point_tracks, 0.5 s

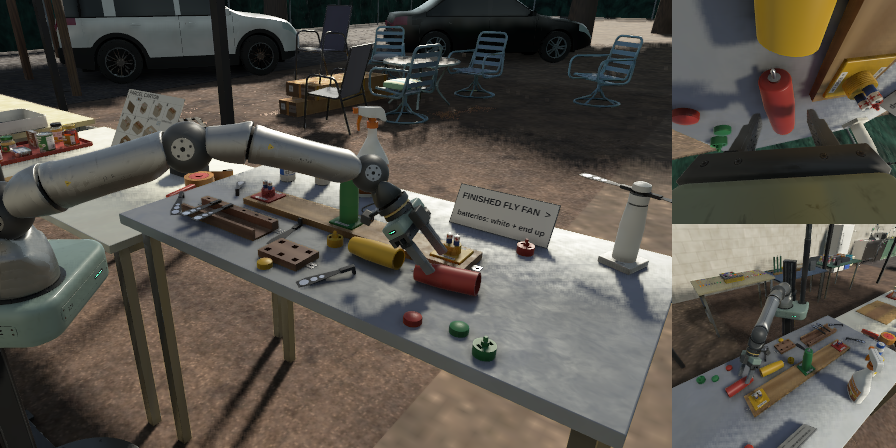R 204 72 1067, 61 78 14, 49 -51 70, 63. Base. Camera 566, 0 -91 -41
0: (399.1, 212.2, 1.051)
1: (425.9, 268.7, 1.038)
2: (440.1, 246.7, 1.097)
base: (0.000, 0.000, 0.000)

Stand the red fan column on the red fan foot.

0: (398.3, 228.6, 1.067)
1: (424.6, 284.5, 1.054)
2: (438.9, 261.8, 1.112)
